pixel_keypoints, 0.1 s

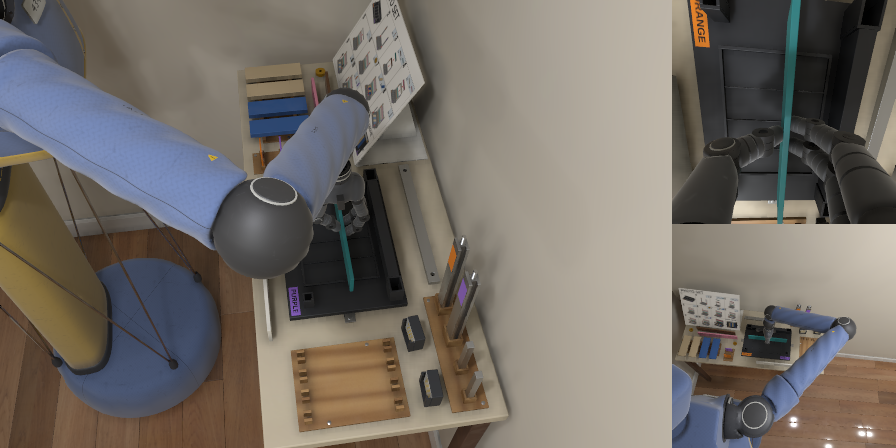R 11 1 1388, 5 57 82, 99 -15 4, 1, tips 0 -10 175, 15 14 178, -15 14 178. Base. Camera 2066, 0 -58 -81

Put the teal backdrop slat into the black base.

R501452503501501503508500503t500526485i500477489m500477489 B500500500
